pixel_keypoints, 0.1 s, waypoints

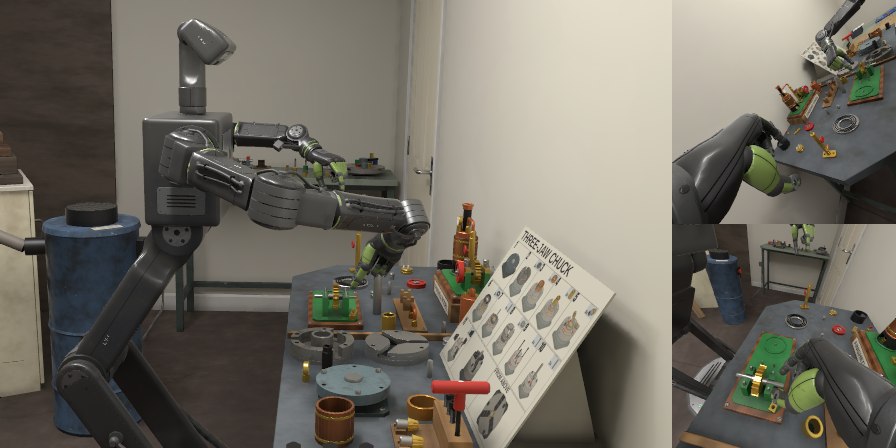R 43 122 1578, -51 83 22, 8 -21 97, 12, tips 15 27 125, 15 66 126, 6 43 73, -10 40 65, -21 39 59. L -7 -97 2089, 26 96 -10, -64 25 73, 35, tips 15 -13 125, 15 -81 126, 6 -43 74, -10 -40 66, -21 -39 60. Base. Camera 546, 3 -98 -21

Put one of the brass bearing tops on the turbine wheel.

R547515500518586502519580498t499505500i500494500m500500501r500500501l500500501 L486389500492452499502445502t500501500i500500500m500500500r500500500l500500500 B499499500
